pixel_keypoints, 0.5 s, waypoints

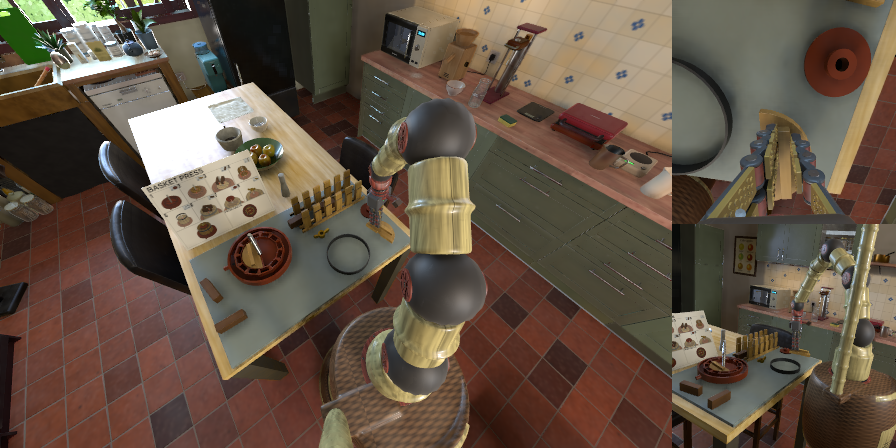R 175 -14 997, 8 61 79, 66 -63 42, 13. Base. Camera 912, 0 -56 -83

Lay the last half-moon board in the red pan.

R490469453491501460495497453 B500500500
